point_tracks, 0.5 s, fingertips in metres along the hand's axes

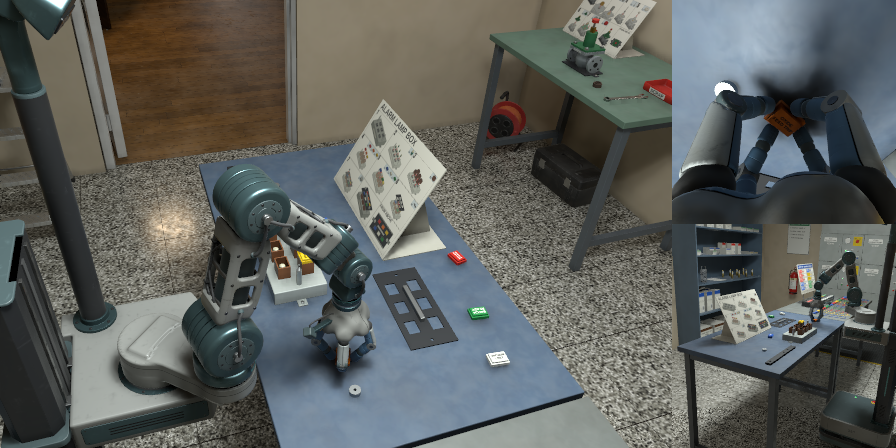R 16 284 1303, -3 79 61, 7 -60 79, 39, tips 0 -28 158, 24 0 156, 0 30 158, -24 0 157. Base. Camera 1045, 3 -80 -60
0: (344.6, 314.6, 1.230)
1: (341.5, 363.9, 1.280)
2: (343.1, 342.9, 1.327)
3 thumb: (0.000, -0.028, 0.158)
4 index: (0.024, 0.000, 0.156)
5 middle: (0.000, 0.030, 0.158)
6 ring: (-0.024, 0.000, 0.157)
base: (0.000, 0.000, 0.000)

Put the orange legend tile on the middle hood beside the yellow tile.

0: (334.9, 264.0, 1.242)
1: (326.6, 310.5, 1.301)
2: (339.4, 299.7, 1.329)
3 thumb: (0.000, -0.020, 0.156)
4 index: (0.020, 0.000, 0.155)
5 middle: (0.000, 0.019, 0.154)
6 ring: (-0.018, 0.000, 0.155)
